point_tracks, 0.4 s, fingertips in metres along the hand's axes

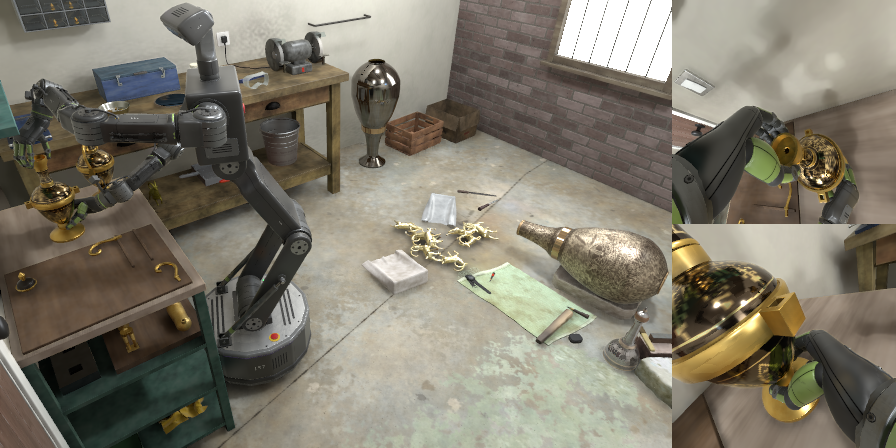R -962 -1 1644, -49 80 -34, -83 -31 45, 34, tips 16 19 124, 25 68 125, 8 68 124, -10 43 56, -22 42 51. L -966 -208 1495, 0 82 58, 55 -48 68, 51, tips 15 -13 124, 21 -79 125, 4 -79 126, -13 -79 122, -27 -82 111. Base. Camera 1785, 0 -82 -58
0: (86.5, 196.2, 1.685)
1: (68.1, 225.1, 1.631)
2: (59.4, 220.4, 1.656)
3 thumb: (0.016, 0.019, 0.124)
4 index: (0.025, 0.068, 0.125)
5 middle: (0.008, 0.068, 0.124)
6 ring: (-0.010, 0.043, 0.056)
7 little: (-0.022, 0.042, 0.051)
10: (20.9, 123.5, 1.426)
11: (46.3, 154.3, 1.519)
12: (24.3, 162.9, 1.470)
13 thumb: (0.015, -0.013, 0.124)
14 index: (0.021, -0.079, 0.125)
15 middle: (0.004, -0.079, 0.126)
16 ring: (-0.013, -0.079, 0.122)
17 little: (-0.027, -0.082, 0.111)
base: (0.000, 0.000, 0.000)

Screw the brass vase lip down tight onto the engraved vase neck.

0: (86.9, 197.1, 1.688)
1: (67.6, 225.4, 1.639)
2: (61.4, 222.0, 1.657)
3 thumb: (0.019, 0.063, 0.106)
4 index: (0.020, 0.045, 0.116)
5 middle: (0.006, 0.048, 0.115)
7 little: (-0.021, 0.042, 0.051)
10: (21.0, 123.5, 1.427)
11: (44.7, 156.2, 1.509)
12: (26.6, 161.0, 1.482)
13 thumb: (0.017, -0.038, 0.120)
14 index: (0.020, -0.066, 0.124)
15 middle: (0.004, -0.072, 0.124)
16 ring: (-0.013, -0.073, 0.122)
17 little: (-0.028, -0.090, 0.109)
